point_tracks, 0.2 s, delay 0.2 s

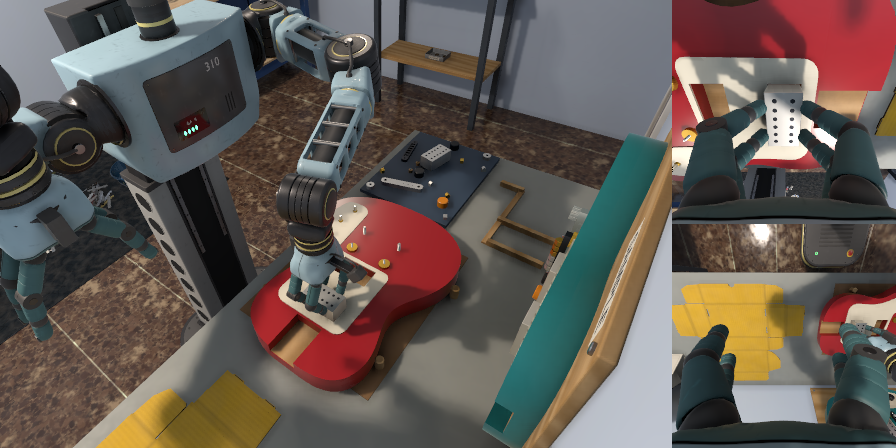R -277 62 482, 7 70 71, 60 -60 53, 112, tips 19 -66 131, 19 66 131, -19 66 131, -19 -66 131. L -23 122 743, 7 70 71, -61 59 -52, 32, tips 18 23 130, 19 -25 131, -19 -24 131, -19 24 131. Base. Camera 684, -7 -71 -71
0: (26.7, 198.7, 0.397)
1: (31.6, 319.8, 0.447)
2: (138.2, 241.7, 0.517)
3: (0.019, -0.066, 0.131)
4: (0.019, 0.066, 0.131)
5: (-0.019, 0.066, 0.131)
6: (-0.019, -0.066, 0.131)
10: (314.4, 247.3, 0.658)
11: (312.3, 303.3, 0.730)
12: (331.0, 283.2, 0.757)
13: (0.018, 0.023, 0.130)
14: (0.019, -0.025, 0.131)
15: (-0.019, -0.024, 0.131)
16: (-0.019, 0.024, 0.131)
base: (0.000, 0.000, 0.000)

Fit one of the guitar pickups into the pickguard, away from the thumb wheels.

0: (26.8, 198.5, 0.397)
1: (31.5, 319.7, 0.447)
2: (138.2, 241.7, 0.517)
10: (315.0, 252.4, 0.666)
11: (315.7, 304.2, 0.742)
12: (328.8, 290.0, 0.761)
13: (0.018, 0.003, 0.123)
14: (0.019, 0.008, 0.117)
15: (-0.019, 0.007, 0.117)
16: (-0.019, -0.008, 0.117)
